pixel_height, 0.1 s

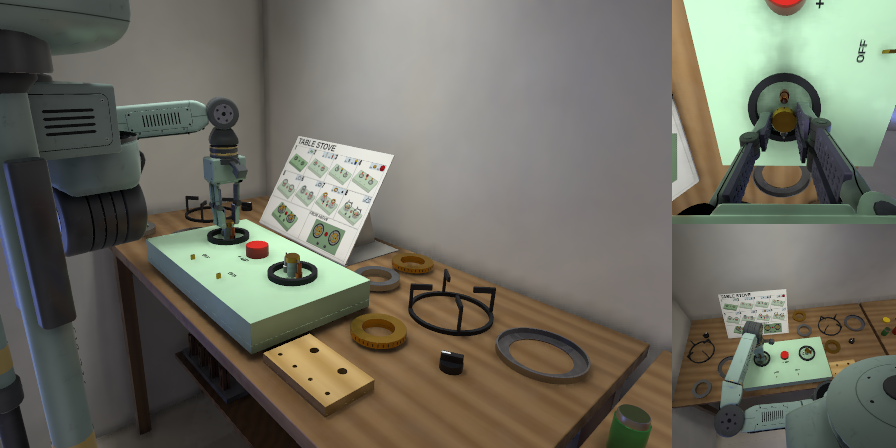R -252 327 1027, 0 100 0, -76 0 -65, 28. Base. Camera 445, 1 31 95, 100 -3 0

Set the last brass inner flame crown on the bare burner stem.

R227217118500500500512 B500500500
